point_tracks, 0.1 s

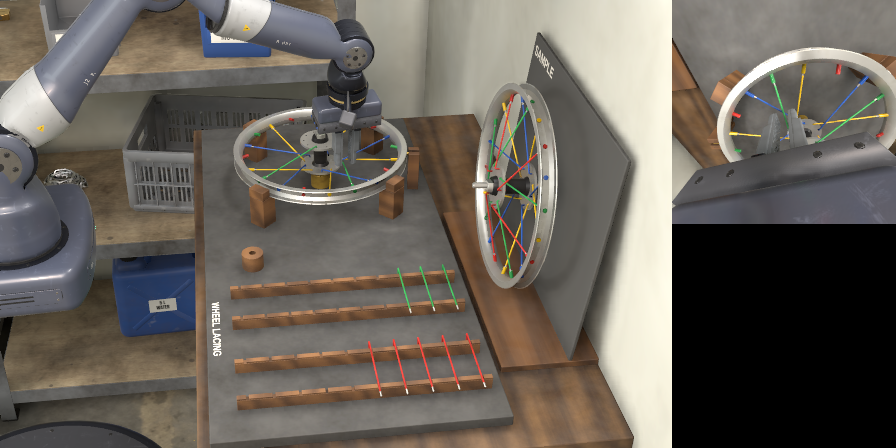R 16 -118 1803, -2 76 65, -96 17 -23, 14. Base. Camera 1036, 0 -83 -56
0: (346.2, 98.6, 1.724)
1: (353.3, 154.2, 1.807)
2: (334.7, 157.2, 1.799)
base: (0.000, 0.000, 0.000)

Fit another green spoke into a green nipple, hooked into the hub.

0: (352.5, 100.5, 1.694)
1: (359.9, 158.2, 1.774)
2: (340.9, 161.0, 1.766)
